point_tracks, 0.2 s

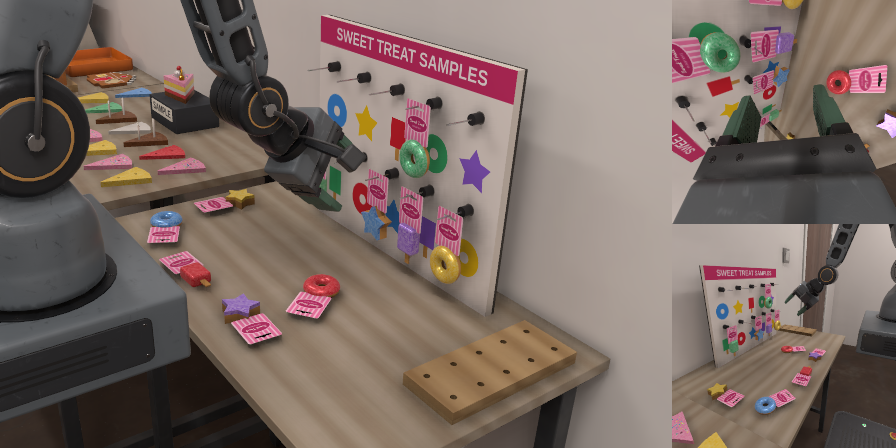R 0 -61 978, 54 44 72, -35 89 -28, 66. Camera 571, 3 -90 -43
0: (282.4, 130.5, 0.892)
1: (345.9, 150.0, 0.990)
2: (323.7, 205.7, 0.966)

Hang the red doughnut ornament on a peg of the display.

0: (283.2, 133.9, 0.894)
1: (345.9, 161.3, 0.991)
2: (313.9, 213.0, 0.969)
